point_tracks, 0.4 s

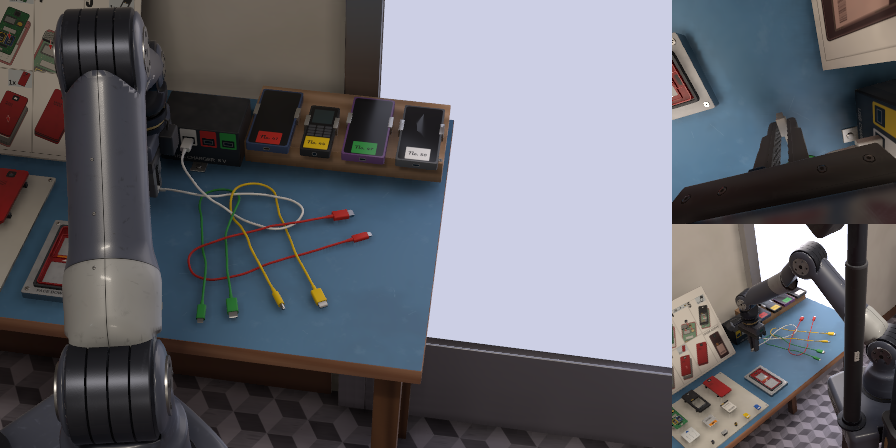R -282 -60 1719, -2 72 69, 14 -69 71, 11. Base. Camera 1193, 1 -72 -70
0: (143.4, 122.8, 1.636)
1: (148.8, 190.7, 1.708)
2: (154.1, 177.2, 1.730)
base: (0.000, 0.000, 0.000)

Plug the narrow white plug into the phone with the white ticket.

0: (196.5, 96.4, 1.601)
1: (198.6, 164.0, 1.677)
2: (206.1, 156.5, 1.690)
